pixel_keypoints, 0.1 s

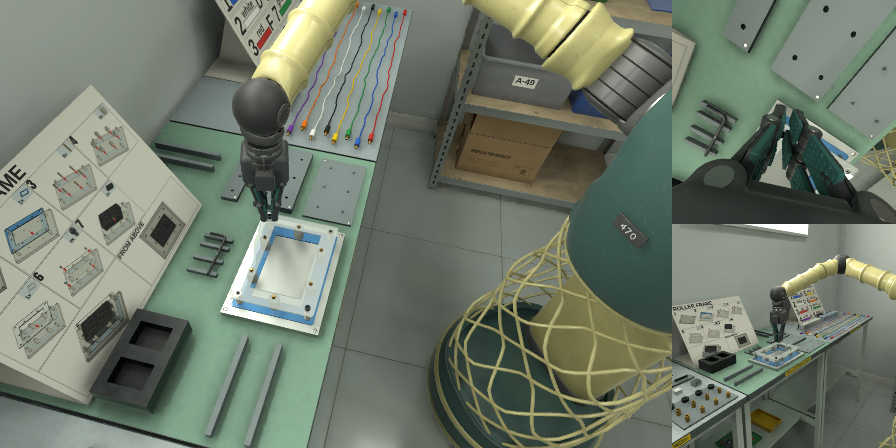R -131 -35 845, -6 63 77, 99 -2 10, 8. Base. Camera 1568, 6 -63 -77

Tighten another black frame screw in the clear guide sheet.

R431405498431470502440475495 B500500500
